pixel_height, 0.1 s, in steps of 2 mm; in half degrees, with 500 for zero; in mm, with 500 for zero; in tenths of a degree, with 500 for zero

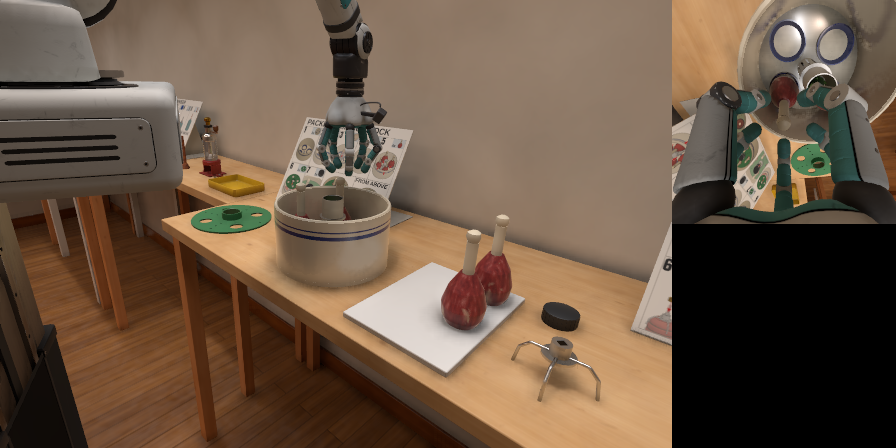R 31 195 865, 1 100 0, -95 1 31, 58, tips 0 -37 146, 35 -11 147, 22 30 146, -22 30 146, -35 -12 146. Base. Camera 1269, 1 36 93, 100 -2 0

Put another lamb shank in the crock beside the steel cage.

R361165542500508500501t500500500i500500500m500500500r500500500l500500500 B500500500
